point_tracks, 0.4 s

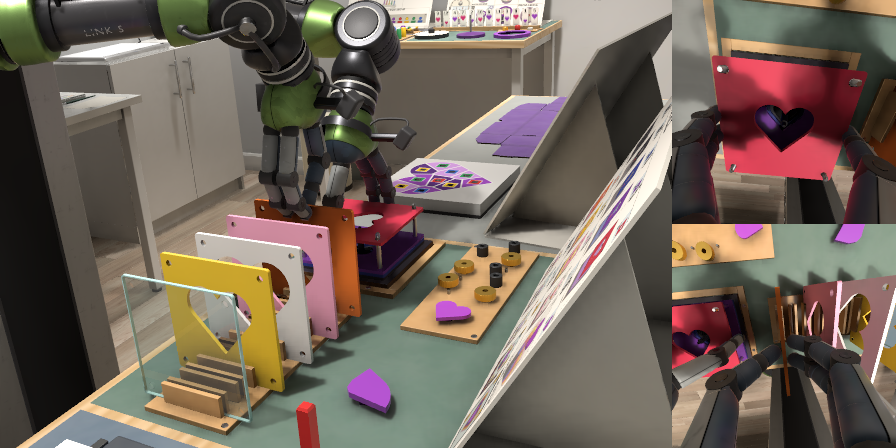R -39 -24 843, 5 95 30, -49 29 -82, 6, tips 0 -12 146, 12 11 146, -12 11 146. L 30 -6 992, 10 92 37, -48 37 -79, 126, tips 0 72 145, 12 -71 147, -12 -71 147. Base. Camera 414, -8 -93 -36
0: (293.3, 94.2, 0.807)
1: (306.4, 198.3, 0.854)
2: (294.1, 204.4, 0.832)
3: (0.000, -0.012, 0.146)
4: (0.012, 0.011, 0.146)
5: (-0.012, 0.011, 0.146)
10: (349.3, 130.7, 0.947)
11: (331.1, 240.1, 0.934)
12: (381.4, 199.2, 1.050)
13: (0.000, 0.072, 0.145)
14: (0.012, -0.071, 0.147)
15: (-0.012, -0.071, 0.147)
base: (0.000, 0.000, 0.000)

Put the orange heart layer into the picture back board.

0: (293.5, 94.4, 0.807)
1: (305.1, 199.2, 0.851)
2: (295.7, 203.8, 0.835)
3: (0.000, -0.007, 0.146)
4: (0.012, 0.006, 0.146)
5: (-0.012, 0.006, 0.146)
10: (350.1, 138.4, 0.951)
11: (335.0, 245.0, 0.944)
12: (379.8, 207.8, 1.048)
13: (0.000, 0.037, 0.151)
14: (0.012, -0.041, 0.152)
15: (-0.012, -0.042, 0.152)
